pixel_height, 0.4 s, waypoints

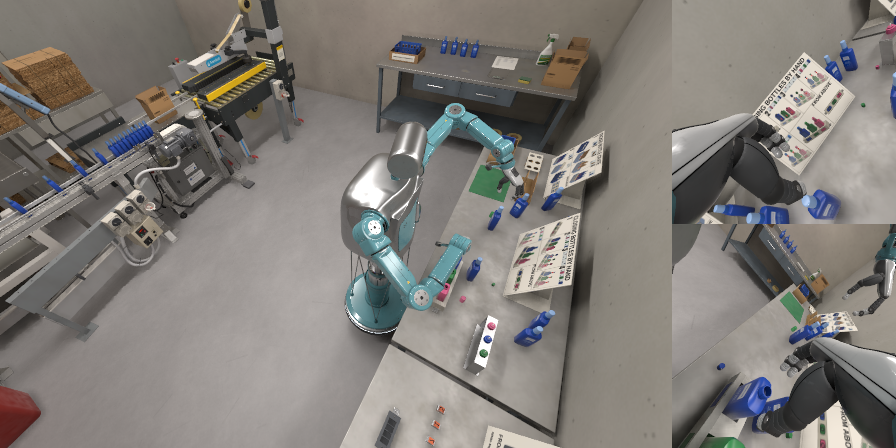R 498 1136 724, 11 99 -6, 61 -2 79, 69, tips 15 5 124, 22 88 125, 4 89 126. L 744 999 961, 0 100 0, -68 0 73, 48, tips 15 -15 124, 21 -78 125, 4 -78 125. Base. Camera 1308, -6 77 63, 100 7 0

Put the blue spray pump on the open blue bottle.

R468264214505529503501t500500500i500500500m500500500 L506193308500500500501t500500500i500500500 B500500500
